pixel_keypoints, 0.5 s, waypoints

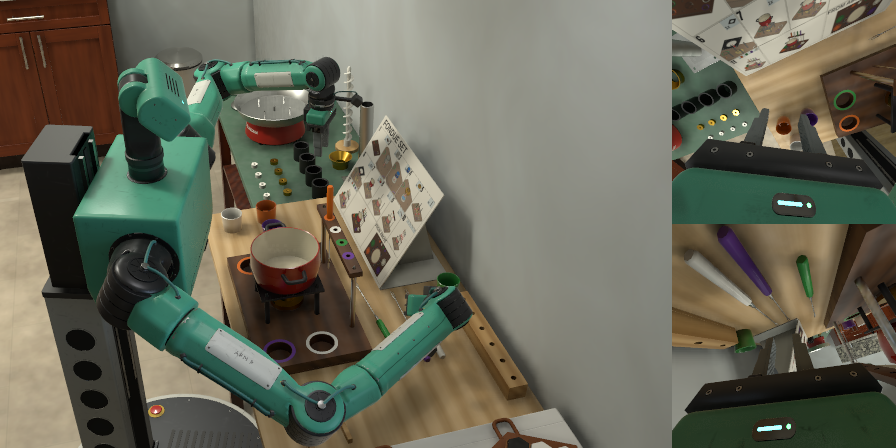R 188 188 1824, -22 7 97, -97 -9 -21, 25. L -39 -204 2098, -2 82 58, -29 55 -78, 44. Base. Camera 1309, 2 -81 -58

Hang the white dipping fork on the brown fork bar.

R600641509591636509573640509 L485323500481392500488375500 B500500500
